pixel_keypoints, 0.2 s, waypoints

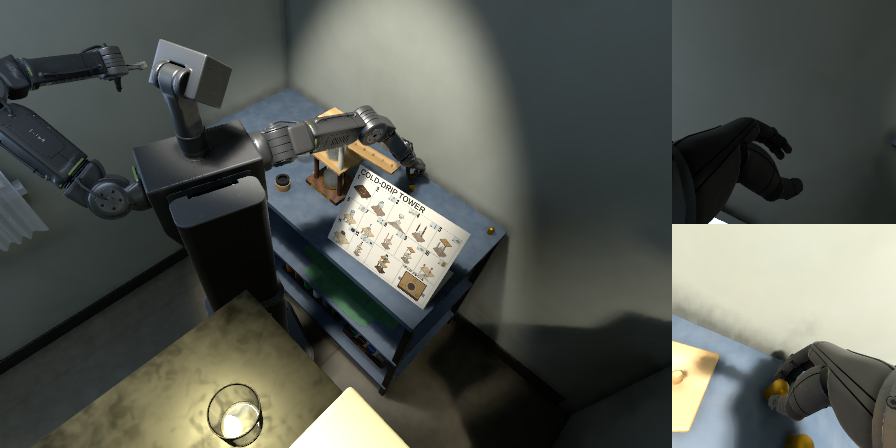R 316 -202 1649, -5 63 78, 93 -26 27, 14, tips 13 25 104, 21 52 105, 6 52 105, -8 34 53, -17 33 48. L -657 -421 1186, -25 39 89, 56 80 -20, 33, tips 12 -17 105, 20 -62 106, 6 -62 105, -9 -34 55, -18 -33 50. Base. Camera 1952, 4 -63 -78

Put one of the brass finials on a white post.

R583381480574416482578415480t501512497i499493498m500493497r500500498l501500499 L269241499283296500277280499t500500500m500500500r500500499l500500500 B500500500
